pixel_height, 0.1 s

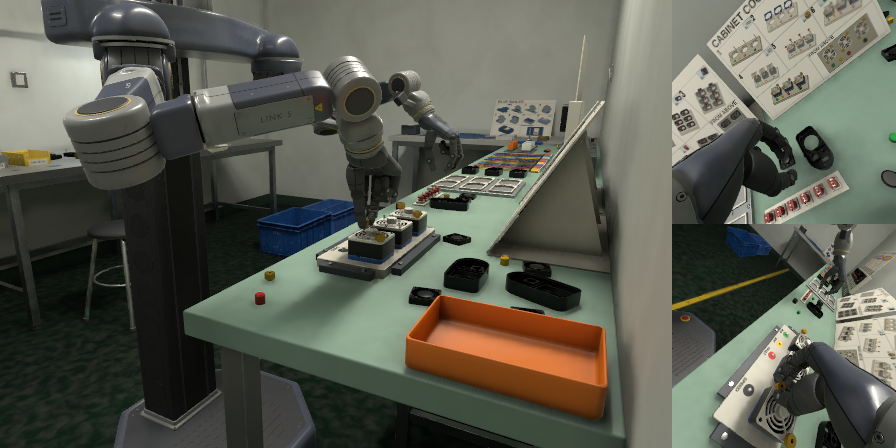R 48 194 762, 0 100 0, 37 0 93, 6, tips 14 35 124, 24 56 125, 7 58 125, -10 43 56, -22 41 51. L 272 169 1209, 0 100 0, -88 0 47, 22, tips 16 -28 125, 24 -65 125, 6 -65 125, -10 -40 66, -22 -40 59. Base. Camera 267, 0 26 97, 100 0 0

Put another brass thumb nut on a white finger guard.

R363219070500500500494t502514496i499493497m499494497r500500500l500500500 L440166098500500500499t500500500i500500500m500500500r500500499l501500500 B500500500
